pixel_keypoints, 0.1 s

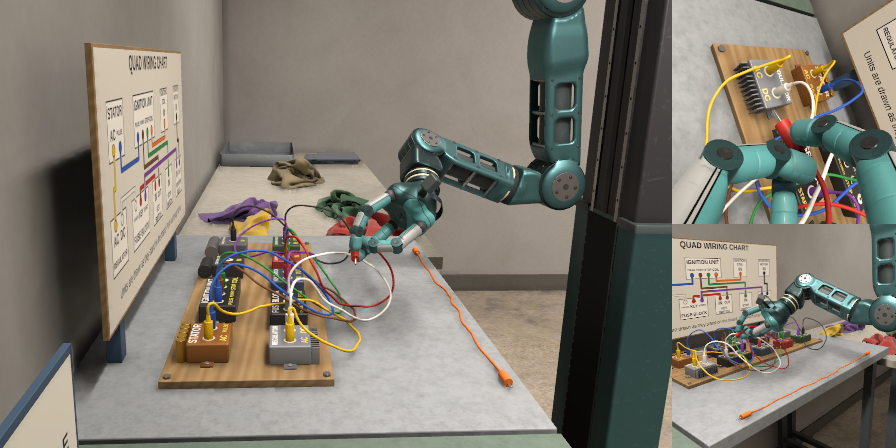R 41 43 1023, -69 60 -40, -71 -44 55, 11, tips 0 15 130, 12 7 151, -11 6 152. Base. Camera 1310, 3 -97 -24

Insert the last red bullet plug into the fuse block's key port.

R563461498511527509504515501t500500501i483490489m517491489 B500500500
